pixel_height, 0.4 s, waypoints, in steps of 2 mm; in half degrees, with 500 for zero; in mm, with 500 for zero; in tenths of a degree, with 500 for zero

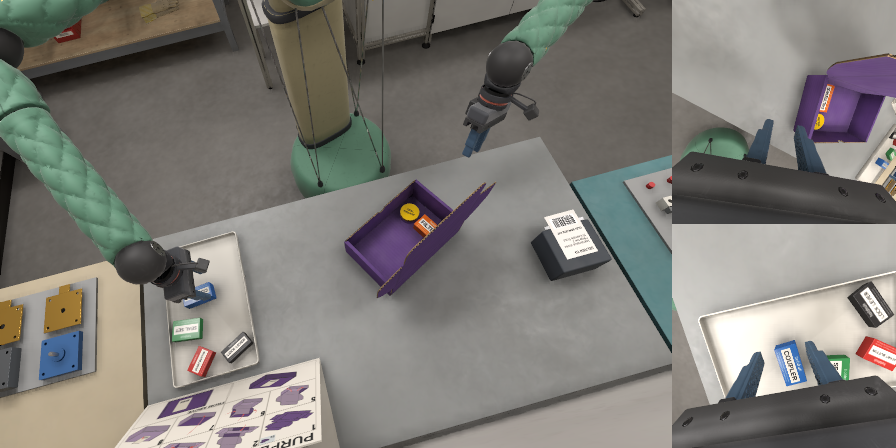R -394 863 242, 17 98 5, 28 0 -96, 58. L 273 792 547, -18 92 -35, -70 -37 -61, 30. Base. Camera 1802, -7 91 41, 100 8 0

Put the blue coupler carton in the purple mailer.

R187289467500490500500 L471148505 B500500500
